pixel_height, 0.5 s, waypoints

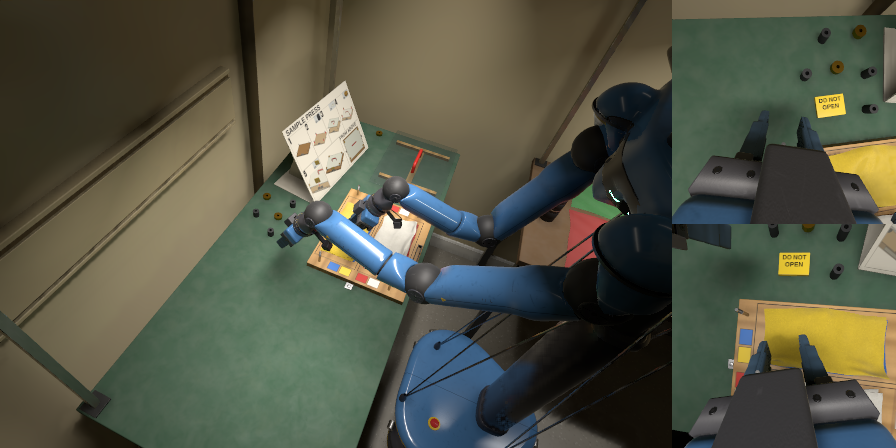R 136 971 826, -47 88 7, 14 0 99, 42. L -61 975 772, -39 87 31, 62 0 78, 42. Base. Camera 1069, 7 75 65, 100 -9 0

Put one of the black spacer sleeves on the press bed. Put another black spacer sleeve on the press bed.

R349227098 L286237094 B534505483
